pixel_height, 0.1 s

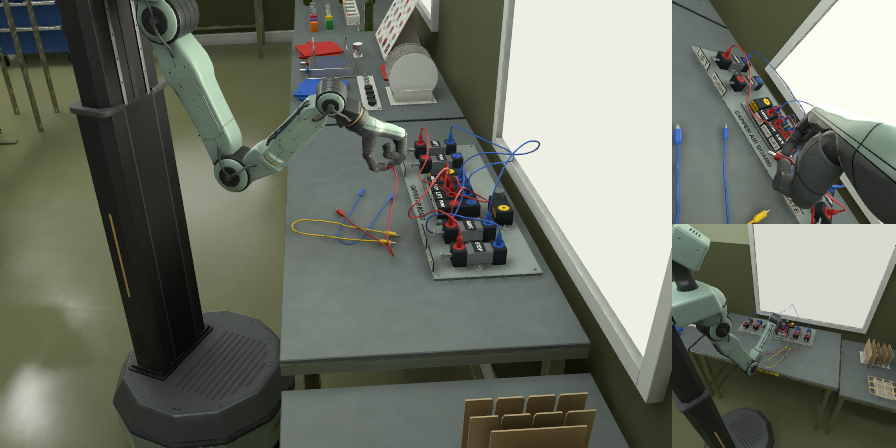R 108 761 1547, 16 98 -10, 90 -10 42, 0, tips 22 42 128, 25 66 130, 8 54 76, -13 51 67. Base. Camera 906, -2 51 86, 100 4 0

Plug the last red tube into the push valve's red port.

R410166155480493487500t503515492i503486491m500500500r500500501 B500500500
